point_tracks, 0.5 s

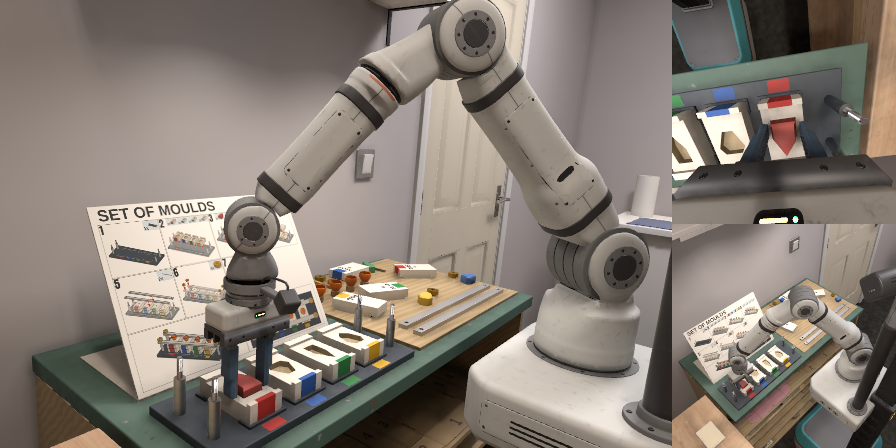R -125 221 701, -6 98 18, -68 9 -72, 43. Base. Camera 1286, 6 -98 -18
0: (248.3, 299.0, 0.678)
1: (263.5, 373.6, 0.723)
2: (226.7, 388.1, 0.678)
base: (0.000, 0.000, 0.000)

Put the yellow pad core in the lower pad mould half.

0: (281.5, 247.6, 0.722)
1: (295.8, 321.9, 0.763)
2: (259.4, 330.1, 0.724)
